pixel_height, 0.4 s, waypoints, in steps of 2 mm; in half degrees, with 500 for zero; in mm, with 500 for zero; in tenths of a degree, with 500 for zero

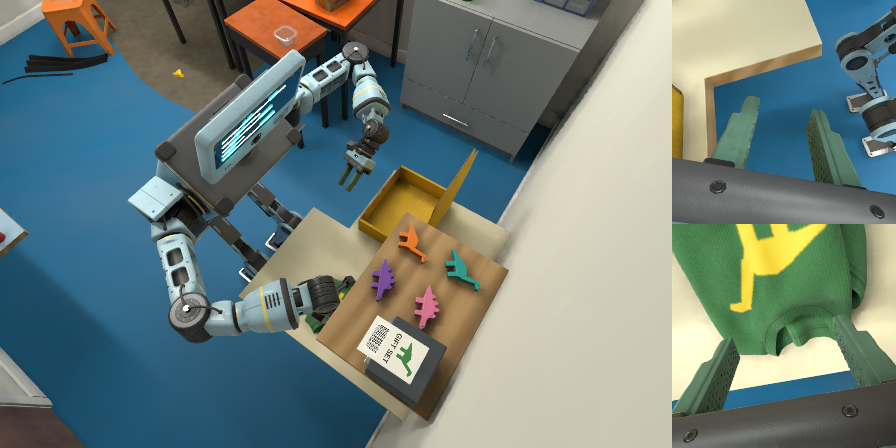R -58 1096 275, 1 100 1, 82 0 -57, 78. L -5 1121 739, -51 60 -61, -52 35 78, 40. Base. Camera 1936, -3 89 46, 100 3 0

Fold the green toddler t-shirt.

R339279439500533500500 L344184408
